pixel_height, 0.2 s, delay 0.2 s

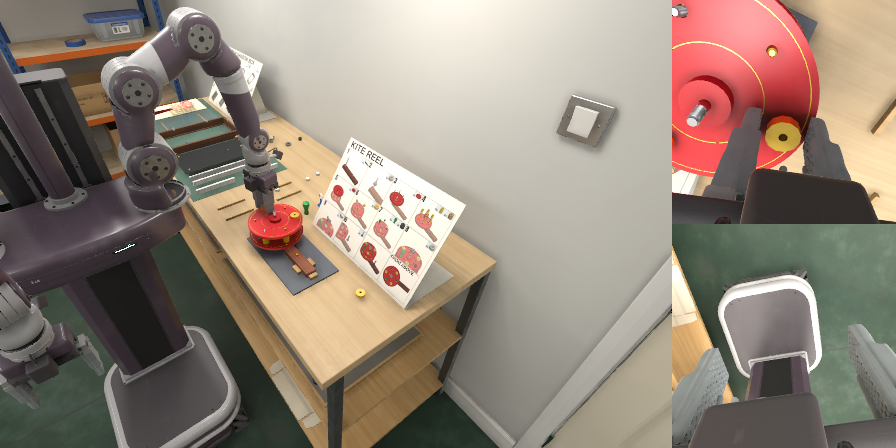R -494 655 335, 0 100 0, -80 0 -60, 94. L -211 655 881, 1 100 0, -76 0 65, 35. Base. Camera 755, 0 64 77, 100 0 0

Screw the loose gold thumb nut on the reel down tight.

R066381100 L264204102500453500500 B500500500
